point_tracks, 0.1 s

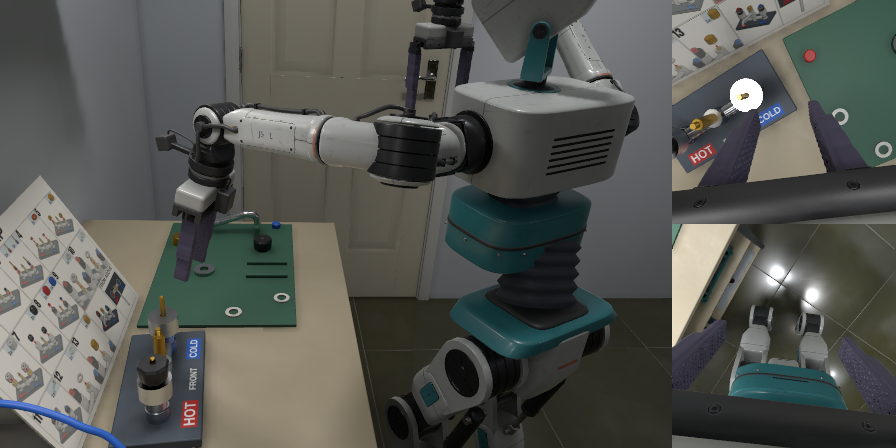R 224 -280 1312, -6 89 45, 86 -18 48, 128. L -248 67 990, -28 84 46, 21 -41 88, 55. Base. Camera 685, 6 -89 -45
0: (441.6, 44.8, 1.259)
1: (407.9, 102.1, 1.277)
2: (458.9, 96.9, 1.348)
10: (202.1, 202.0, 0.935)
11: (199.0, 252.2, 1.023)
12: (179.9, 273.1, 0.957)
base: (0.000, 0.000, 0.000)

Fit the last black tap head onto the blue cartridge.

0: (441.5, 44.8, 1.259)
1: (407.8, 102.1, 1.277)
2: (458.8, 96.9, 1.348)
10: (212.4, 191.1, 0.999)
11: (209.3, 240.1, 1.087)
12: (195.9, 259.8, 1.019)
